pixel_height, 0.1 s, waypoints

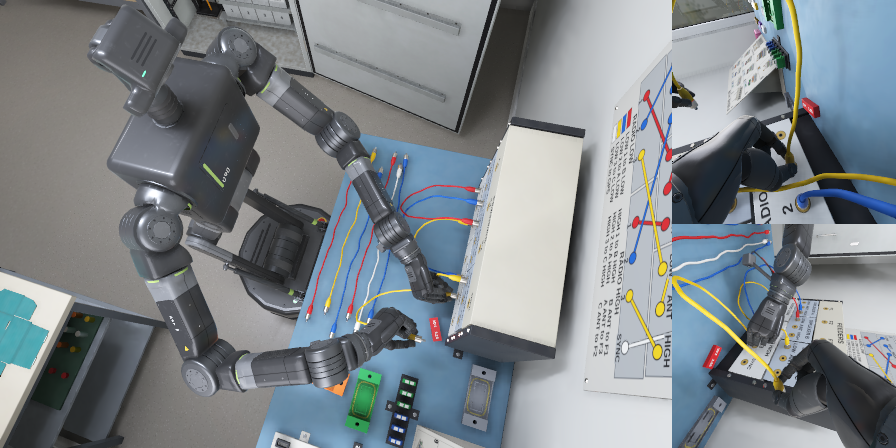R 55 926 69, 73 64 -24, 31 0 95, 2, tips 14 34 125, 16 58 126, 7 44 64, -10 43 57, -21 41 52. L 161 1065 184, 86 45 -23, 25 2 97, 0, tips 18 -37 125, 16 -58 126, 7 -45 63, -10 -43 56, -22 -41 51. Base. Camera 1150, -11 93 34, 99 12 0

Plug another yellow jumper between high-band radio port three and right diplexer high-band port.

R411335223500501500498t502508497i501492497m500501500r500500500l500500499 L452291086500499499500t502464481i507535480m500500500r500500500l500500499 B500500500
